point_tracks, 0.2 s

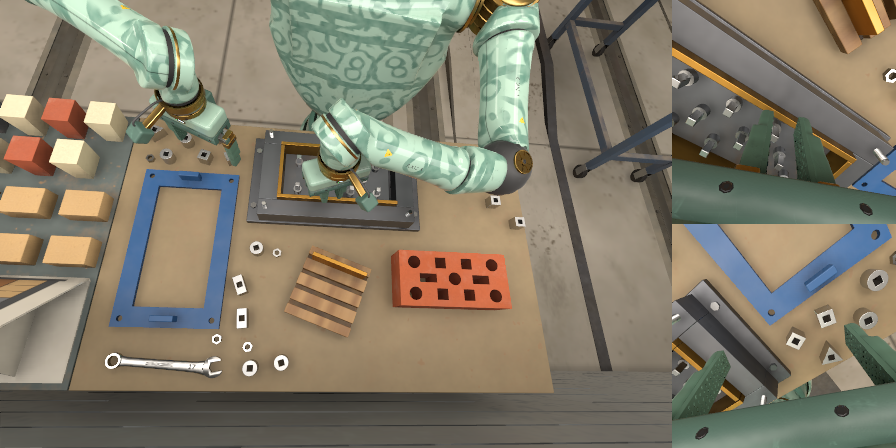R -249 -152 610, -10 32 94, -90 -43 5, 110. L -10 -60 637, -10 32 94, -94 29 -20, 21. Base. Camera 691, 10 -32 -94
0: (185.1, 103.1, 0.497)
1: (236.4, 159.1, 0.606)
2: (177.6, 131.0, 0.613)
10: (336.5, 163.9, 0.524)
11: (320.7, 196.2, 0.633)
12: (339.8, 190.6, 0.641)
base: (0.000, 0.000, 0.000)

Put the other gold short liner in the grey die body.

0: (185.2, 103.1, 0.497)
1: (236.4, 159.1, 0.606)
2: (177.7, 131.0, 0.613)
10: (345.6, 185.5, 0.507)
11: (328.5, 217.0, 0.615)
12: (345.7, 206.5, 0.626)
base: (0.000, 0.000, 0.001)
